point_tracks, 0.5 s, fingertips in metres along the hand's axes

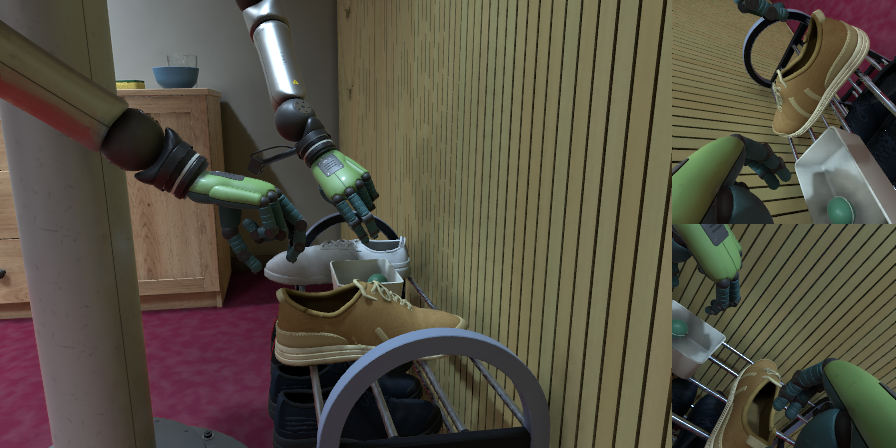R -83 43 665, 31 92 24, 95 -32 0, 34, tips 15 23 124, 23 72 126, 6 71 125, -10 40 67, -21 39 60. L 41 10 862, 48 80 37, -29 -25 92, 50, tips 15 -14 124, 21 -79 125, 4 -80 125, -9 -33 67, -20 -33 62. Camera 727, -2 -97 -22
0: (238.6, 168.7, 0.636)
1: (251.8, 262.3, 0.665)
2: (291.0, 249.0, 0.665)
3 thumb: (0.015, 0.023, 0.124)
4 index: (0.023, 0.072, 0.126)
5 middle: (0.006, 0.071, 0.125)
6 ring: (-0.010, 0.040, 0.067)
7 little: (-0.021, 0.039, 0.060)
10: (324.7, 169.4, 0.818)
11: (352.3, 223.6, 0.894)
12: (366.2, 234.5, 0.830)
13 thumb: (0.015, -0.014, 0.124)
14 index: (0.021, -0.079, 0.125)
15 middle: (0.004, -0.080, 0.125)
16 ring: (-0.009, -0.033, 0.067)
17 little: (-0.020, -0.033, 0.062)

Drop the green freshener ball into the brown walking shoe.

0: (244.4, 201.1, 0.643)
1: (257.2, 292.4, 0.671)
2: (296.1, 278.9, 0.673)
3 thumb: (0.015, 0.022, 0.124)
6 ring: (-0.010, 0.040, 0.066)
10: (338.6, 202.9, 0.833)
11: (362.1, 252.9, 0.913)
12: (379.2, 265.4, 0.850)
14 index: (0.021, -0.080, 0.126)
15 middle: (0.004, -0.079, 0.125)
16 ring: (-0.009, -0.032, 0.068)
17 little: (-0.019, -0.034, 0.062)
